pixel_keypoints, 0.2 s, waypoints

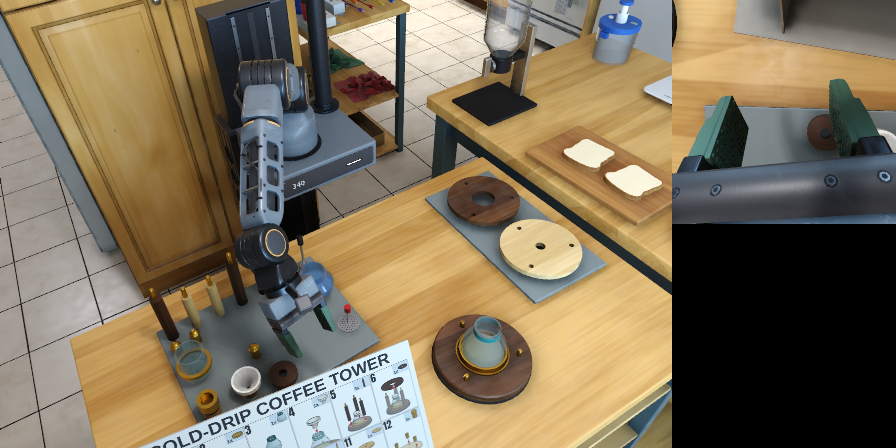R -45 202 960, 44 87 23, -74 49 -45, 68. Base. Camera 1837, -7 -72 -69

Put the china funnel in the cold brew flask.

R389600504441661505403705503 B500500500
